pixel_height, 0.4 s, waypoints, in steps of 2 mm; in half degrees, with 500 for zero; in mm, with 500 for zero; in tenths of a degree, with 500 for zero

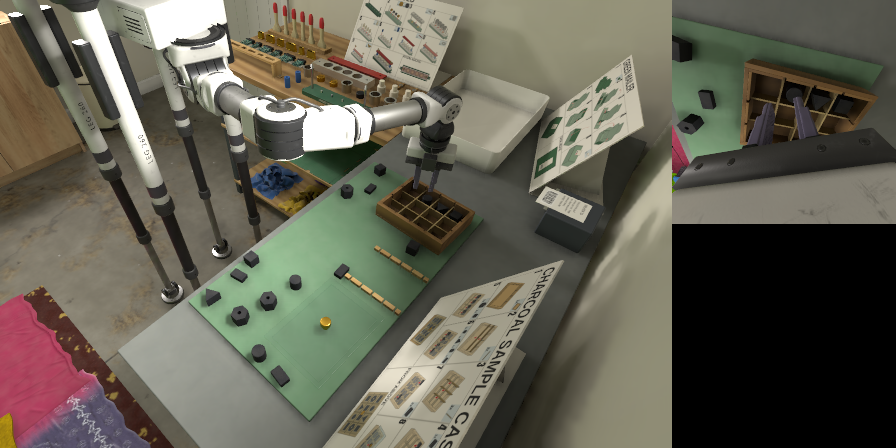R 237 645 757, 1 100 0, 96 -1 -29, 28. Base. Camera 1526, 1 72 69, 100 -2 0

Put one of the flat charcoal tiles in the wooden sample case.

R376170442500534501500 B500500500
